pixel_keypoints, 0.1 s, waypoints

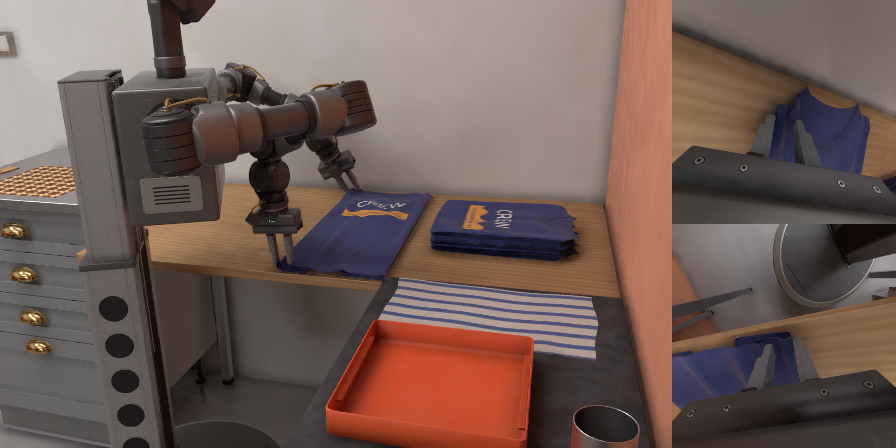R -127 82 1604, 12 93 36, -95 0 32, 27. L 51 -118 2152, 50 72 47, 85 -33 -40, 26. Base. Camera 628, -4 -94 -33

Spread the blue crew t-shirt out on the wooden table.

R439479500457549499436548501 L496401500522439499506448501 B500500500
